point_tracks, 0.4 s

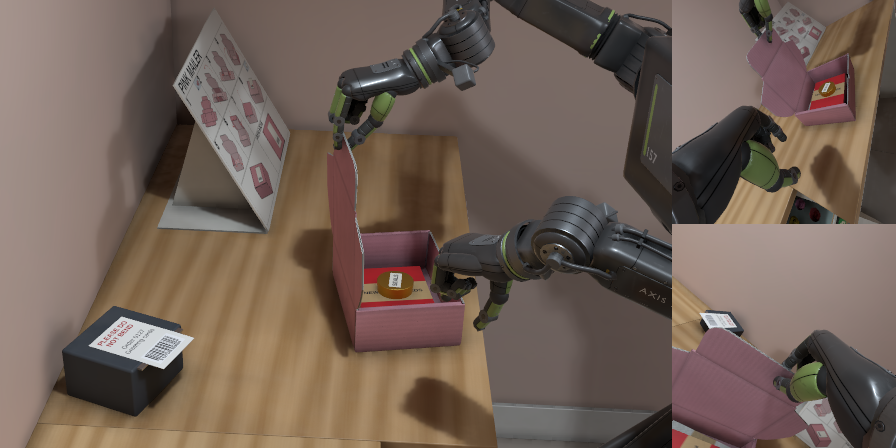R 11 -116 1472, -39 83 39, -91 -28 -31, 0, tips 15 40 124, 16 53 125, 6 43 66, -9 40 58, -21 40 53. L 157 101 1278, -17 78 61, 64 55 -53, 26, tips 15 -18 125, 15 -75 125, 6 -43 74, -10 -40 66, -21 -39 59. Base. Camera 872, 3 -88 -48
0: (377.5, 65.7, 1.425)
1: (349.3, 143.4, 1.475)
2: (336.6, 139.0, 1.469)
3: (0.015, 0.040, 0.124)
4: (0.016, 0.053, 0.125)
5: (0.006, 0.043, 0.066)
6: (-0.009, 0.040, 0.058)
7: (-0.021, 0.040, 0.053)
10: (488.2, 229.4, 1.205)
11: (476.2, 316.2, 1.265)
12: (449.6, 293.8, 1.290)
13: (0.015, -0.018, 0.125)
14: (0.015, -0.075, 0.125)
15: (0.006, -0.043, 0.074)
16: (-0.010, -0.040, 0.066)
17: (-0.021, -0.039, 0.059)
base: (0.000, 0.000, 0.000)

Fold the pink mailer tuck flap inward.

0: (389.2, 71.0, 1.432)
1: (352.3, 145.6, 1.478)
2: (340.2, 140.0, 1.471)
3: (0.017, 0.057, 0.118)
4: (0.019, 0.037, 0.118)
5: (0.006, 0.044, 0.063)
6: (-0.010, 0.041, 0.057)
7: (-0.021, 0.041, 0.052)
10: (488.2, 229.5, 1.205)
11: (476.2, 316.3, 1.265)
12: (449.5, 293.8, 1.290)
13: (0.015, -0.018, 0.124)
14: (0.016, -0.075, 0.125)
15: (0.006, -0.043, 0.073)
